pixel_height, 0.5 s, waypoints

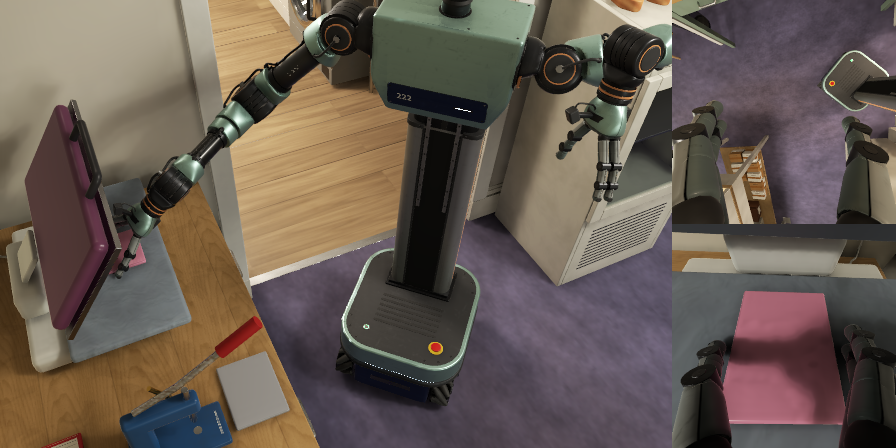R -543 1208 1032, -70 64 -31, -46 -7 89, 126, tips 0 -75 146, 12 74 147, -12 74 147. L 463 813 890, -14 97 -22, -23 18 96, 126, tips 0 75 145, 12 -74 147, -12 -74 147. Camera 1301, 0 73 68, 100 -1 0

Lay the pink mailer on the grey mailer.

R111250090500500500488t500511501i500495501m500495501 L581171487
